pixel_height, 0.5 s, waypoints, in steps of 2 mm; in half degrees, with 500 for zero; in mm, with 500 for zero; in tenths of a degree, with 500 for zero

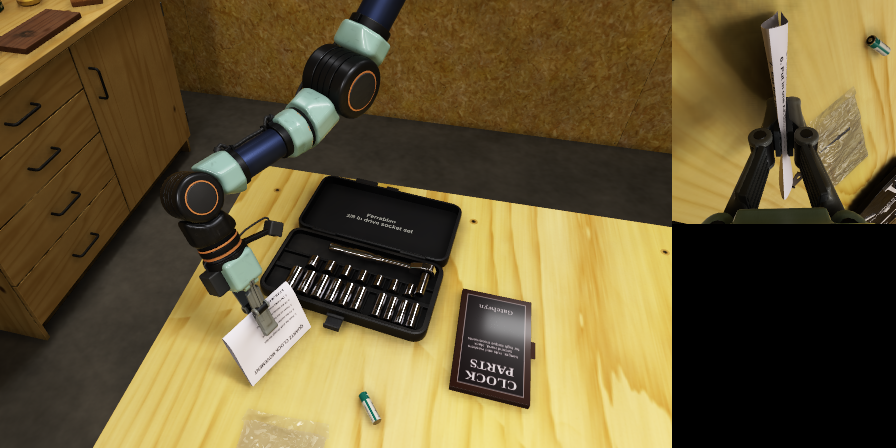R -112 678 481, 39 87 -30, 68 -49 -54, 2. Base. Camera 1657, 0 69 72, 100 0 0

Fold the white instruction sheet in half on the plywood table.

R264330476494500493503 B500500500
